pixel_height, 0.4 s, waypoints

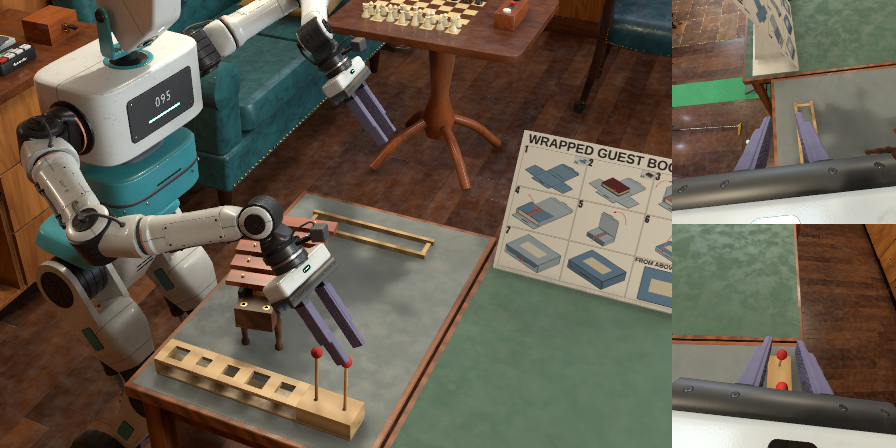R 8 1014 1117, 53 78 -34, -53 0 -85, 39. L 94 959 1741, 57 78 -24, -39 0 -92, 39. Base. Camera 1196, -1 57 82, 100 1 0

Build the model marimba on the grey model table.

R347347181 L406112249500504501500 B500500500
